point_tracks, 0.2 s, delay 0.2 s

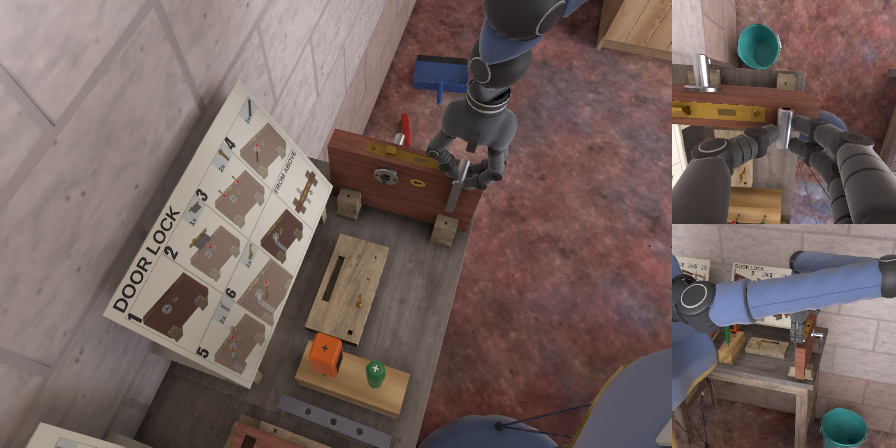R 223 -92 876, 4 47 88, 94 28 -19, 12, tips 0 -18 176, 15 17 178, -15 16 178. Base. Camera 1769, -5 -46 -89
0: (475.8, 127.2, 0.770)
1: (452.7, 168.2, 0.879)
2: (470.5, 172.8, 0.873)
3: (0.000, -0.018, 0.176)
4: (0.015, 0.017, 0.178)
5: (-0.015, 0.016, 0.178)
base: (0.000, 0.000, 0.000)

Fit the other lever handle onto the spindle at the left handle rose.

0: (464.9, 133.8, 0.755)
1: (446.0, 175.5, 0.863)
2: (457.4, 178.5, 0.859)
3: (0.000, 0.011, 0.161)
4: (0.015, -0.006, 0.167)
5: (-0.015, -0.007, 0.167)
